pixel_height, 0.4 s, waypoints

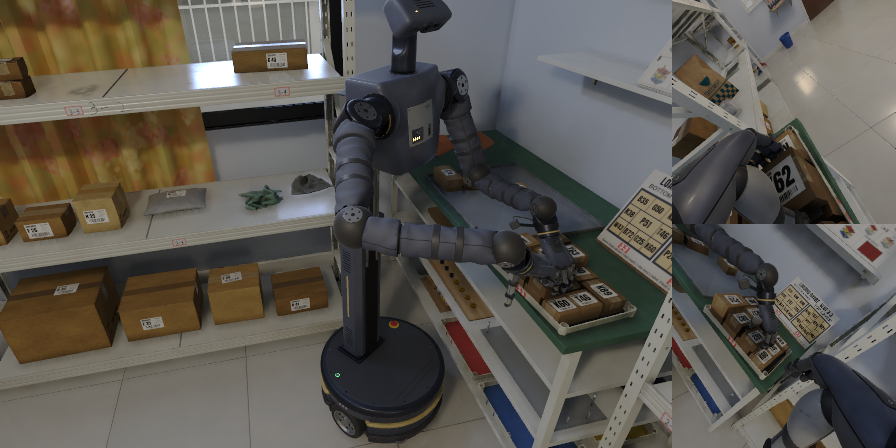R 419 694 814, 11 99 8, 82 -14 55, 96, tips 15 -12 123, 21 106 124, 4 106 125, -13 107 122, -28 104 102. L 592 857 1031, 0 100 0, -24 0 97, 69, tips 16 -1 124, 21 -85 125, 4 -84 126, -13 -84 122, -27 -89 109. Base. Camera 940, -2 52 85, 100 4 0

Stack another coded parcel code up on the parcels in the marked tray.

R524289246t500500500i500500500r500500500l500500500 L546282083500500500510t500504500i500496500m500494500r500494500l500495498
